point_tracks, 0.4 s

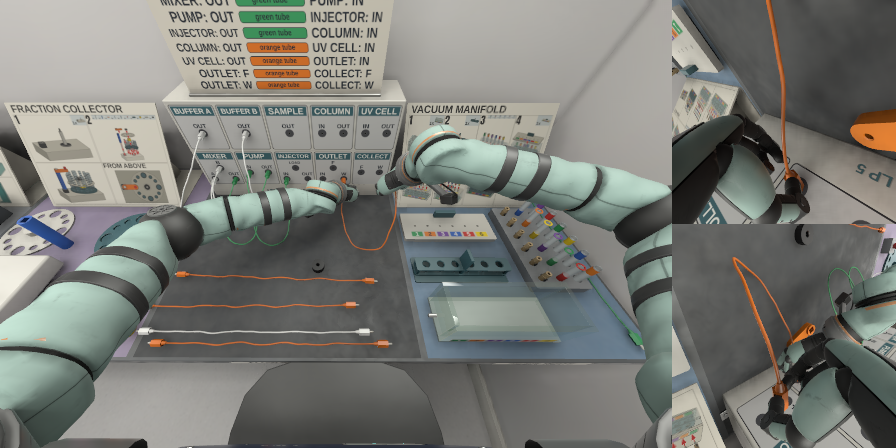R 145 -97 558, 35 -17 92, -87 30 39, 4, tips 16 27 90, 15 49 92, 5 38 52. L 24 -121 696, -14 -55 83, -91 -27 -33, 11, tips 15 -23 91, 14 -56 91, 5 -37 62. Base. Head 0 46. Camera 1392, 0 -62 -78
0: (386.4, 184.6, 0.447)
1: (397.8, 182.4, 0.553)
2: (388.6, 185.9, 0.562)
3: (0.016, 0.027, 0.090)
4: (0.015, 0.049, 0.092)
5: (0.005, 0.038, 0.052)
10: (350.1, 202.4, 0.597)
11: (338.1, 182.6, 0.691)
12: (346.9, 185.8, 0.701)
13: (0.015, -0.023, 0.091)
14: (0.014, -0.056, 0.091)
15: (0.005, -0.037, 0.062)
base: (0.000, 0.000, 0.000)
head: (0.001, 0.802)

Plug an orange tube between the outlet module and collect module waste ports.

0: (386.3, 184.6, 0.447)
1: (397.0, 182.7, 0.554)
2: (389.2, 185.6, 0.561)
3: (0.017, 0.035, 0.087)
4: (0.017, 0.042, 0.088)
10: (350.2, 201.7, 0.600)
11: (339.4, 182.4, 0.695)
12: (346.0, 184.9, 0.703)
13: (0.015, -0.028, 0.091)
14: (0.015, -0.050, 0.092)
